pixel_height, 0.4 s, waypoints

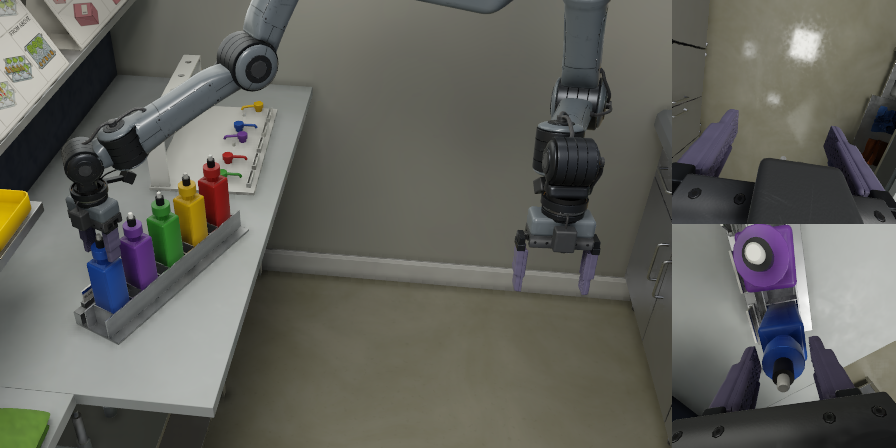R -457 987 1236, 0 100 0, 86 0 -51, 52. L 351 823 954, -1 99 -17, -100 0 7, 94. Base. Camera 1183, 1 60 80, 100 -1 0

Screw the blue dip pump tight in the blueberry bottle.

R101248195499398500500 L550281359 B500500500
